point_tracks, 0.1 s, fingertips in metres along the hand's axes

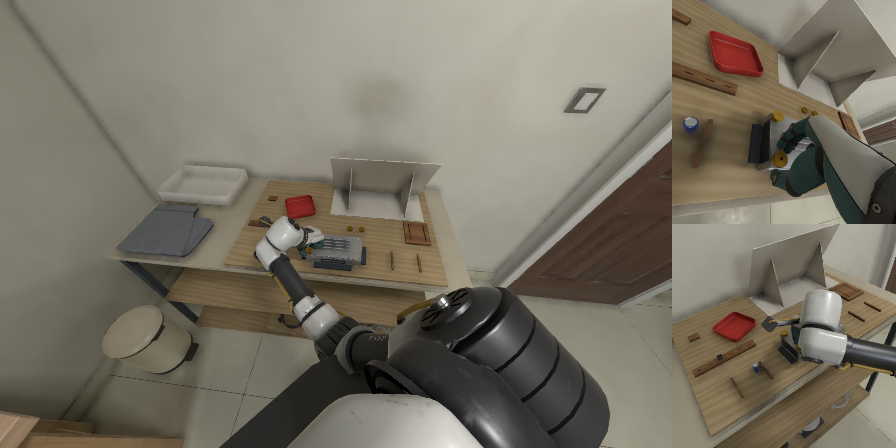R -97 91 801, -2 70 71, 52 -60 61, 32, tips 15 23 124, 24 70 126, 7 70 125, -10 41 66, -21 39 60. Base. Head -39 45. Camera 719, 0 -70 -72
0: (305.3, 225.1, 0.715)
1: (303.5, 253.3, 0.785)
2: (312.1, 243.6, 0.817)
3 thumb: (0.015, 0.023, 0.124)
4 index: (0.024, 0.070, 0.126)
5 middle: (0.007, 0.070, 0.125)
6 ring: (-0.010, 0.041, 0.066)
7 little: (-0.021, 0.039, 0.060)
base: (0.000, 0.000, 0.000)
head: (-0.681, 0.792)

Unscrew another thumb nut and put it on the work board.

0: (304.8, 224.9, 0.716)
1: (301.2, 251.0, 0.792)
2: (314.4, 245.3, 0.811)
3 thumb: (0.015, 0.024, 0.124)
4 index: (0.024, 0.070, 0.125)
5 middle: (0.007, 0.070, 0.126)
